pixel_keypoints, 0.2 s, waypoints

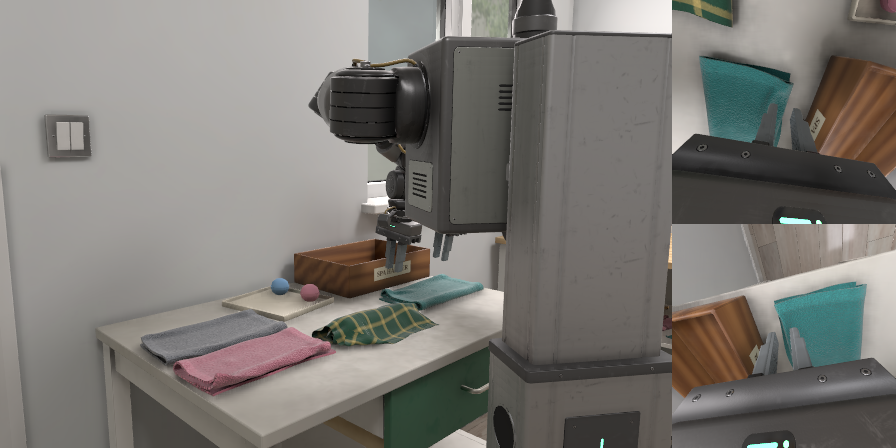R 290 85 1559, -11 95 27, 67 28 -68, 18. L 147 105 1427, -9 96 26, -68 -25 69, 20. Base. Camera 410, 0 -99 -15

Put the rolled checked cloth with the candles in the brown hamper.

R610482500 L556478458542543474569556448 B500500500
